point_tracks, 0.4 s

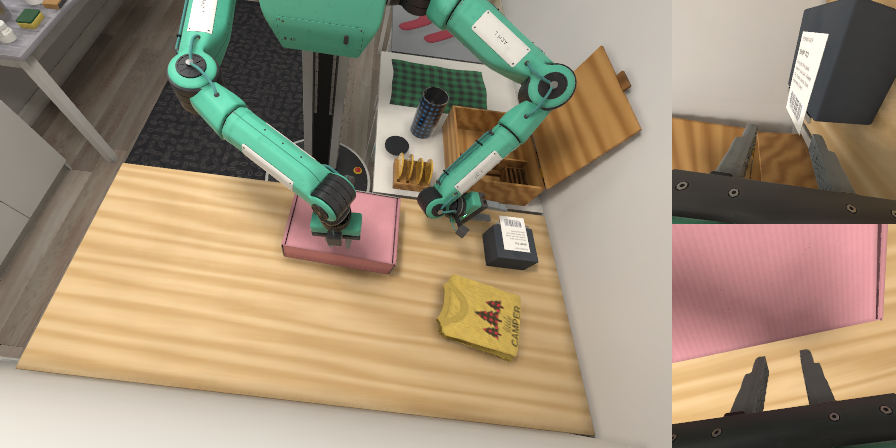R 9 47 795, 7 47 88, 99 9 -13, 34. L 470 -33 936, 96 13 26, -30 43 85, 55. Base. Camera 888, 7 -46 -89
0: (334.9, 218.5, 0.690)
1: (327.9, 240.6, 0.798)
2: (349.0, 242.7, 0.791)
10: (458.7, 206.2, 0.904)
11: (484.2, 217.7, 0.968)
12: (502.4, 206.0, 0.904)
base: (0.000, 0.000, 0.000)

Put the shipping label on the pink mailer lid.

0: (334.9, 218.6, 0.690)
1: (327.9, 240.7, 0.798)
2: (348.9, 242.8, 0.791)
10: (457.5, 207.7, 0.913)
11: (484.0, 218.4, 0.973)
12: (500.7, 207.5, 0.913)
